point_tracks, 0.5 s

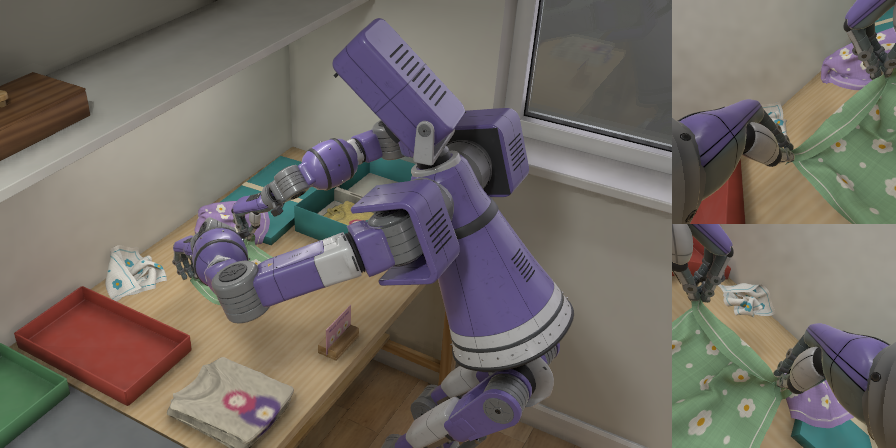R -239 30 2129, -14 79 59, -94 -30 18, 0, tips 11 39 124, 22 46 124, 2 49 126, -13 47 122. L -348 117 1997, -11 77 63, 69 52 -51, 0, tips 16 -39 125, 21 -52 126, 6 -47 125, -13 -47 121. Base. Camera 1281, 0 -83 -55
0: (246.9, 197.0, 2.058)
1: (246.8, 235.5, 2.127)
2: (239.8, 233.2, 2.131)
3: (0.011, 0.039, 0.124)
4: (0.022, 0.046, 0.124)
5: (0.002, 0.049, 0.126)
6: (-0.013, 0.047, 0.122)
10: (192.9, 233.5, 1.921)
11: (195.5, 272.9, 1.992)
12: (190.6, 268.4, 2.002)
13: (0.016, -0.039, 0.125)
14: (0.021, -0.052, 0.126)
15: (0.006, -0.047, 0.125)
16: (-0.013, -0.047, 0.121)
base: (0.000, 0.000, 0.000)

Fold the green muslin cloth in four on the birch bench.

0: (238.7, 201.9, 2.077)
1: (235.3, 238.7, 2.149)
2: (228.5, 235.8, 2.152)
3: (0.019, 0.071, 0.108)
4: (0.018, 0.028, 0.115)
5: (0.004, 0.039, 0.120)
10: (183.2, 239.7, 1.937)
11: (183.9, 276.4, 2.014)
12: (178.8, 271.5, 2.023)
13: (0.020, -0.075, 0.107)
14: (0.019, -0.030, 0.117)
15: (0.005, -0.038, 0.120)
